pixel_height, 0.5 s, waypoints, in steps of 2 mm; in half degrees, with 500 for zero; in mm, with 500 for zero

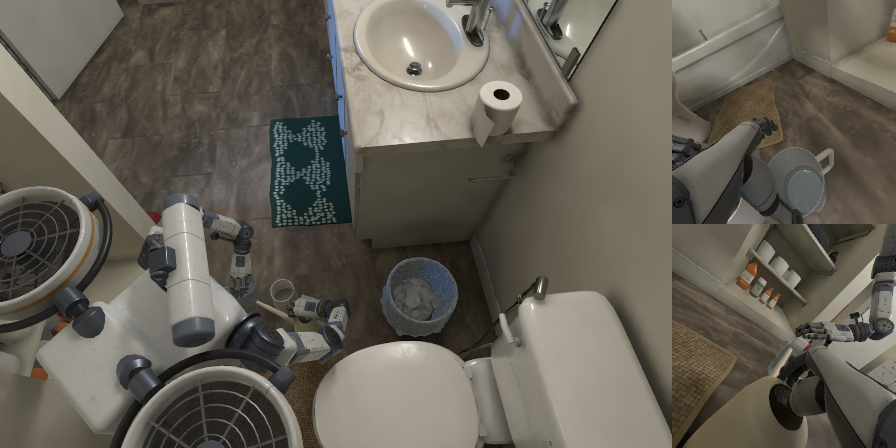R -188 1468 440, -37 92 10, -90 -39 19, 1, tips 16 45 122, 23 62 124, 5 61 123, -12 54 117, -27 65 109. L -433 1437 585, -26 97 -1, -4 0 100, 96, tips 15 31 112, 21 -123 112, 4 -123 114, -13 -124 110, -28 -116 93. Camera 1645, -2 87 49, 100 3 0

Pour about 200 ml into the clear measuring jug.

R296314090494500479542t499473502i498514501m499515502r499521504l500514500 L235276104500500500500t500495502i500502501m500503501r500501501l499498497
